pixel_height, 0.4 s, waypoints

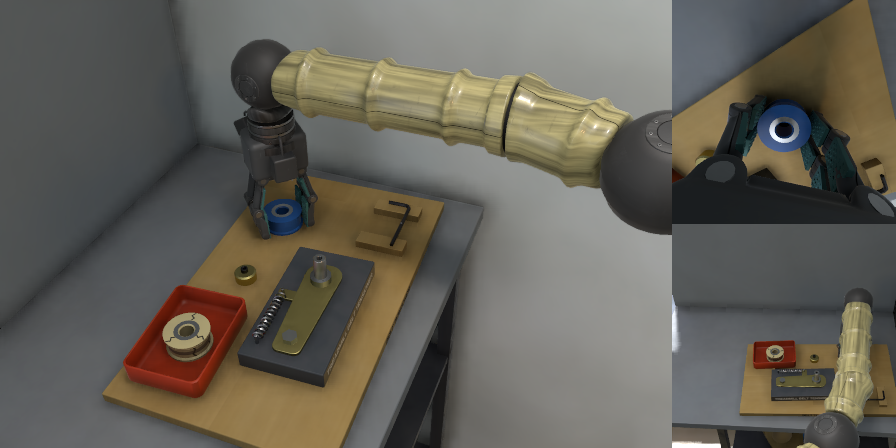R -108 627 783, 0 100 0, 93 0 38, 56. Camera 660, -3 64 77, 100 5 0

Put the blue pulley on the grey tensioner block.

R283197077500500500494
